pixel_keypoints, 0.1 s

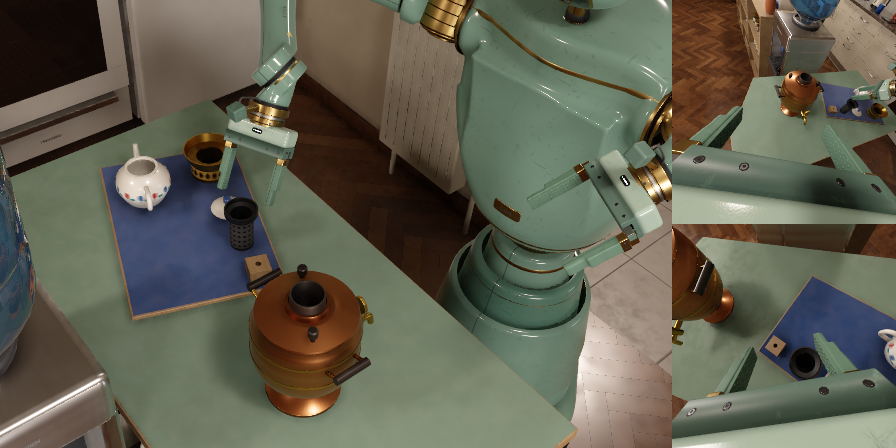R -153 -58 1436, -28 94 20, -91 -33 26, 80. L 287 10 1100, -84 49 24, -22 -71 67, 110. Base. Camera 1147, 6 -71 -70

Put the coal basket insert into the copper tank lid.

R425352525431464525382437525 L800442500698459500736565500 B500500500
